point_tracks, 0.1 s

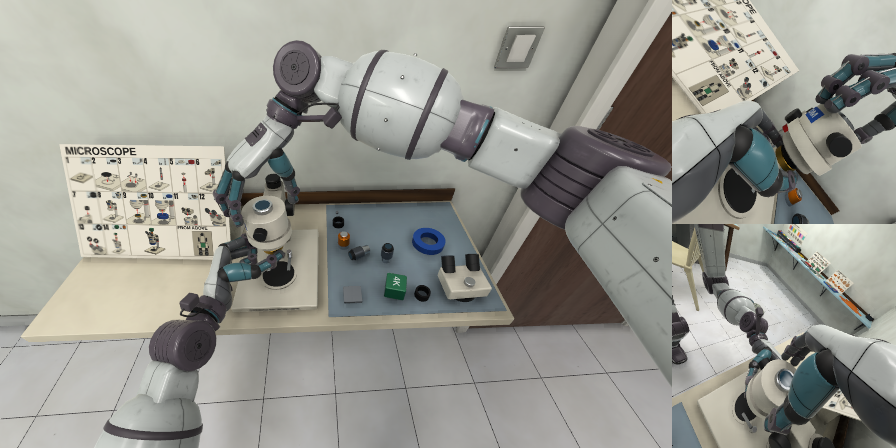R -143 -38 580, 0 73 69, -87 34 -36, 98, tips 21 -1 153, 34 117 155, 9 117 155. L -151 53 661, 82 -35 45, 57 57 -60, 26, tips 22 -25 153, 22 -87 155, 9 -56 79. Base. Head -3 43. Camera 1351, 0 -73 -68
0: (252.4, 150.8, 0.498)
1: (291.0, 195.2, 0.602)
2: (235.1, 213.8, 0.559)
3: (0.021, -0.001, 0.153)
4: (0.034, 0.117, 0.155)
5: (0.009, 0.117, 0.155)
10: (216.7, 267.7, 0.607)
11: (273.6, 252.1, 0.647)
12: (265.1, 239.8, 0.675)
13: (0.022, -0.025, 0.153)
14: (0.022, -0.087, 0.155)
15: (0.009, -0.056, 0.079)
base: (0.000, 0.000, 0.000)
head: (-0.052, 0.748)

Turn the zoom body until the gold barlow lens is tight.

0: (252.5, 156.0, 0.504)
1: (288.4, 196.5, 0.615)
2: (237.9, 221.4, 0.558)
3: (0.021, -0.002, 0.153)
4: (0.033, 0.118, 0.155)
10: (216.7, 267.8, 0.608)
11: (272.1, 250.1, 0.652)
12: (266.4, 241.9, 0.671)
13: (0.023, -0.035, 0.151)
14: (0.023, -0.077, 0.153)
15: (0.009, -0.055, 0.080)
